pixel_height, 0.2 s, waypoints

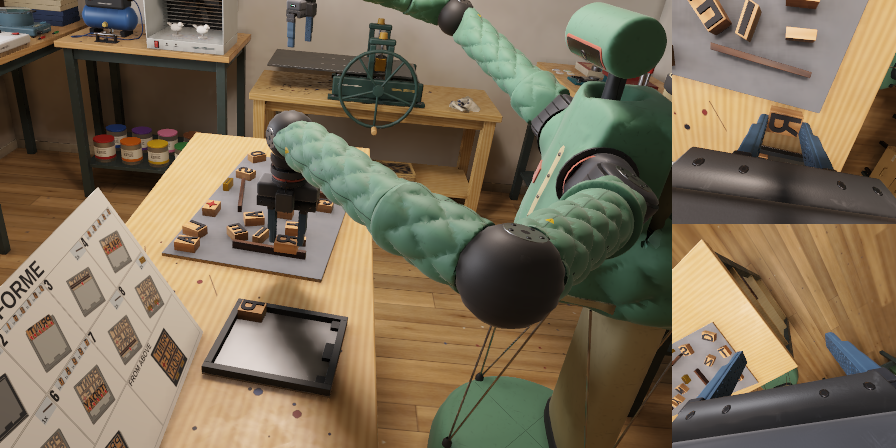R -84 352 1815, 0 100 0, 39 0 92, 110. L -50 556 949, 0 100 1, 99 0 -13, 44. Base. Camera 652, 4 48 88, 100 -8 0

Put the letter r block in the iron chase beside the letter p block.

R299039300500500500500 L272254094500501500494 B500500500
